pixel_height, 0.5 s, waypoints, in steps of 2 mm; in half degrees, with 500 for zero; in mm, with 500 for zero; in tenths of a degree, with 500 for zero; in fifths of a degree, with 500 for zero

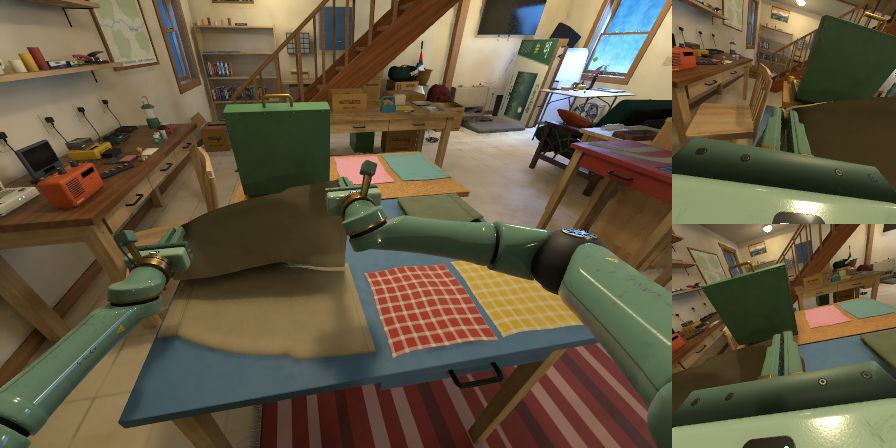R 17 275 578, -18 4 98, 98 0 18, 3. L -392 382 516, -16 3 99, 99 0 16, 10. Base. Head -20 34. Camera 1332, 0 57 82, 100 0 0

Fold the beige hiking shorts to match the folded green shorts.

R341171536500500500497 L175224481500500500495 B500500500
